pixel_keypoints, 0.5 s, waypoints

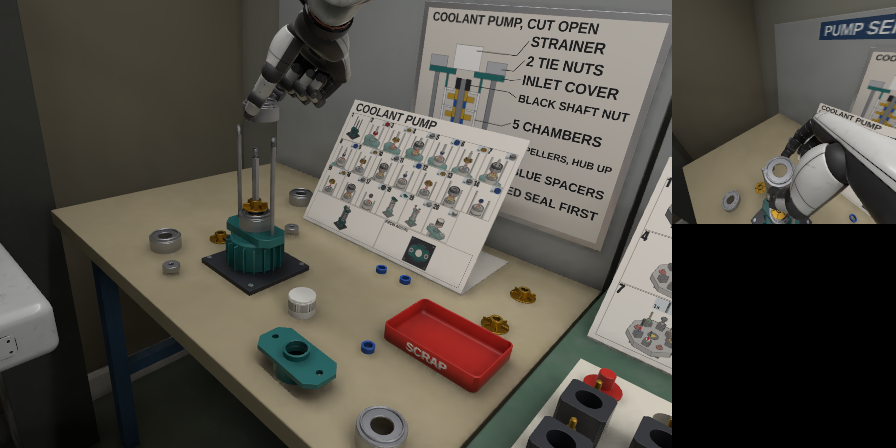R -118 -197 776, -61 64 47, 28 -38 88, 33, tips 21 29 176, 22 104 178, 9 64 89, -14 61 80, -31 59 72. Base. Camera 457, 7 -91 -41

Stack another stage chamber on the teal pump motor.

R463342562418422565426413546t501516497i502485497m500500500r500500500l501500501 B500500500
